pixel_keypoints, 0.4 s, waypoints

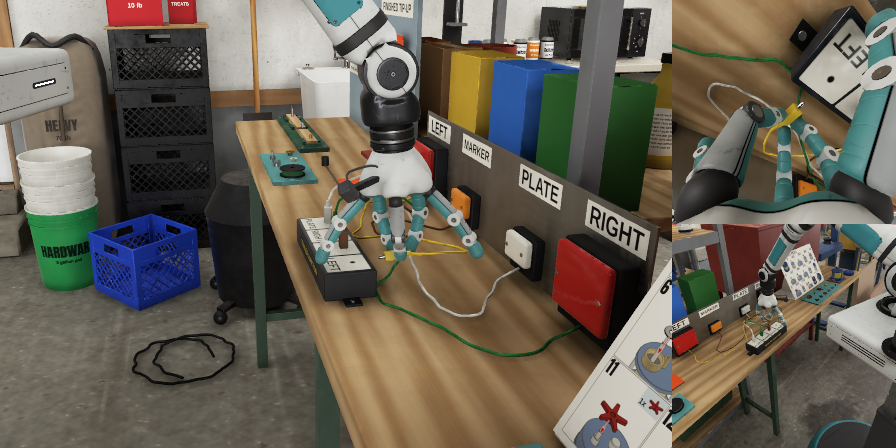R 91 37 951, 10 93 35, 10 -36 93, 14, tips 0 -8 144, 107 -34 133, 8 14 148, -12 17 146, -102 -33 137. Base. Camera 413, 0 -94 -34

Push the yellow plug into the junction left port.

R550432499559556506559547492t500509494i504499497m493487492r500500500l493498495
